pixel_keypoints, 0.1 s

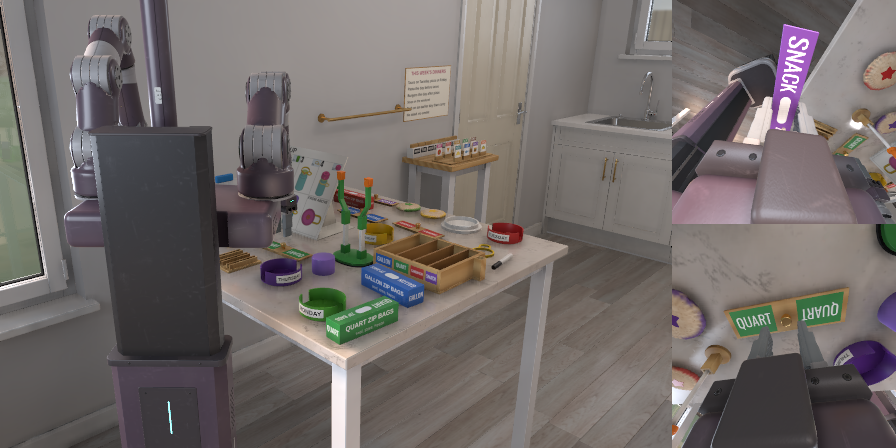R -169 21 1847, 0 95 32, 74 22 -64, 38. L -562 -52 1686, -1 95 31, 51 -26 82, 33. Base. Camera 1555, 0 -95 -32

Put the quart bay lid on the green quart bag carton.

R445456500 L301411500312469498299474502 B500500500
